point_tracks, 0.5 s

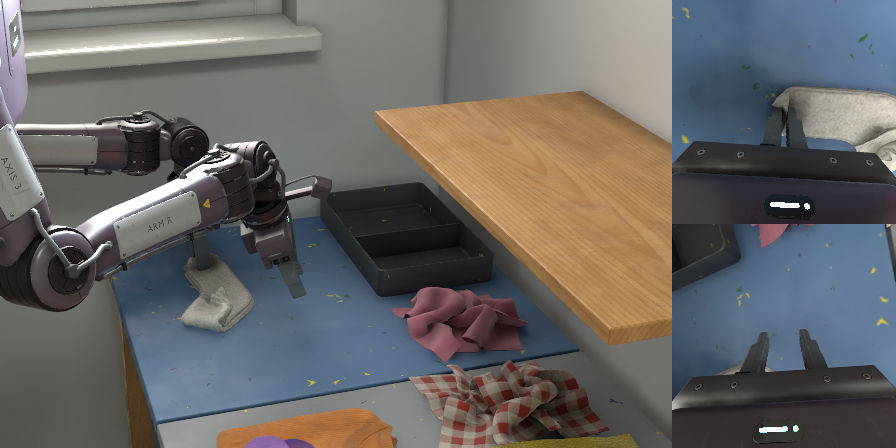R -59 80 1632, 30 75 59, 12 58 -80, 38. L -221 60 1842, 9 91 41, 44 34 -83, 5. Base. Camera 845, 1 -91 -42
0: (267.3, 215.6, 1.561)
1: (292.8, 265.7, 1.655)
2: (296.3, 290.6, 1.608)
10: (190.2, 192.7, 1.792)
11: (203.2, 262.5, 1.831)
12: (197.8, 256.8, 1.852)
base: (0.000, 0.000, 0.000)

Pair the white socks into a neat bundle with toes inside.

0: (335.9, 237.6, 1.515)
1: (364.7, 285.3, 1.608)
2: (377.9, 308.0, 1.560)
10: (190.2, 191.5, 1.788)
11: (203.4, 261.6, 1.827)
12: (197.7, 255.7, 1.849)
